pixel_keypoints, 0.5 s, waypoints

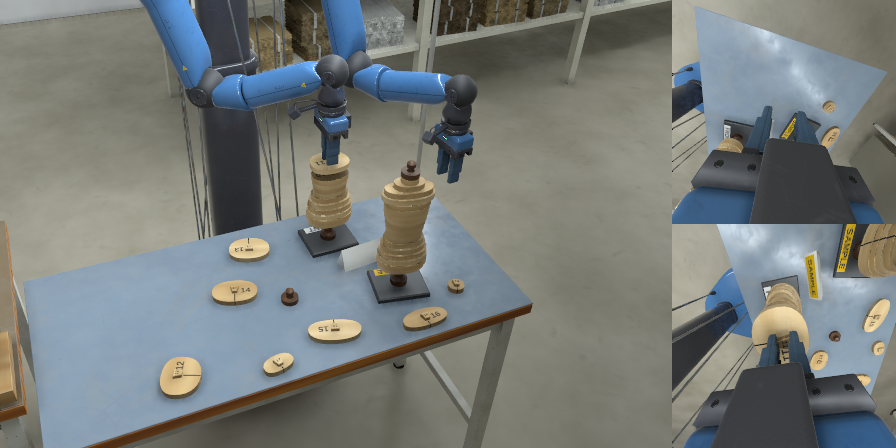R -14 -162 1675, -2 79 61, 40 57 -72, 17. L 276 -125 1706, -3 79 61, 48 55 -68, 34. Base. Camera 1166, 3 -79 -62

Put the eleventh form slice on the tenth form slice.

R494337503491399500495406507 L617360500 B500500500
